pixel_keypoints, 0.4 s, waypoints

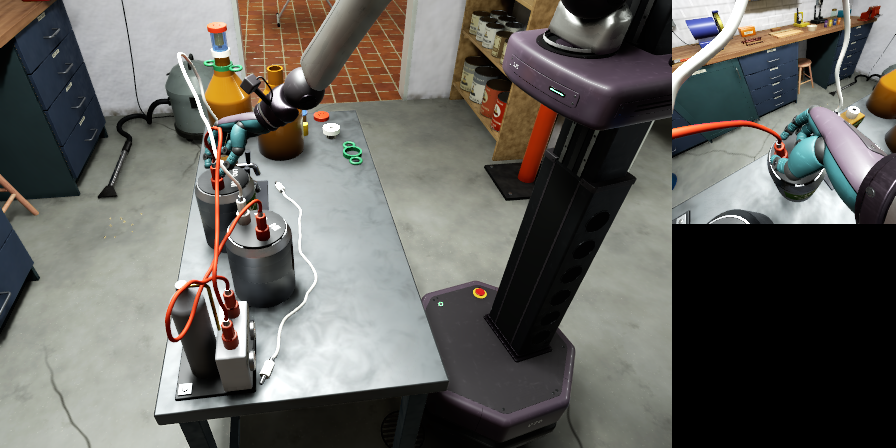R -239 -115 921, -42 90 13, -76 -43 49, 17, tips 17 25 124, 16 70 125, 7 45 65, -10 41 58, -22 41 52. Base. Camera 726, 0 -76 -65

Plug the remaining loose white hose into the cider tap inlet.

R410308494393397492380386496t498496500i500503500m499499508r500499507l501499506 B500500500
